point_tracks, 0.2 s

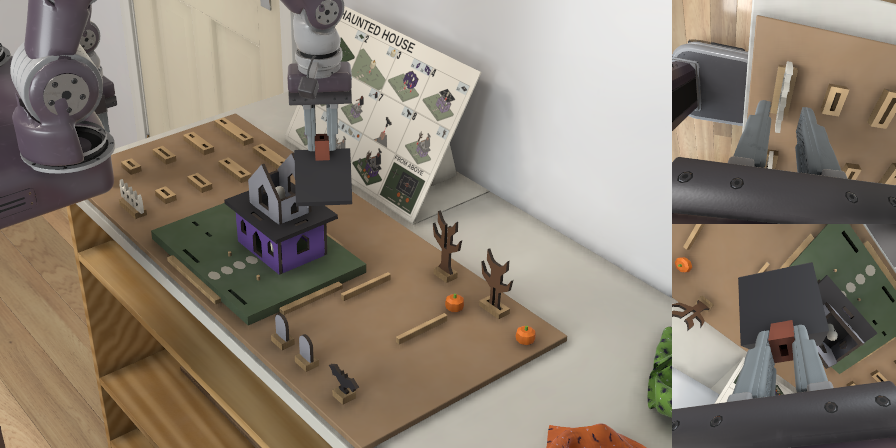R -22 -131 1732, 3 84 54, -100 3 0, 21. L -465 -157 2131, 2 84 54, 80 -33 49, 28. Base. Camera 1107, -2 -84 -54
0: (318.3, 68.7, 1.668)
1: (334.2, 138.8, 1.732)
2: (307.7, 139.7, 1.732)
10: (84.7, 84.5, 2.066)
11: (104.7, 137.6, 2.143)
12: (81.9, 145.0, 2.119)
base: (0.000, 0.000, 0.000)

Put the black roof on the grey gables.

0: (294.4, 45.5, 1.689)
1: (306.6, 114.3, 1.758)
2: (287.9, 117.7, 1.749)
10: (84.6, 84.5, 2.066)
11: (104.7, 137.5, 2.143)
12: (81.9, 145.0, 2.119)
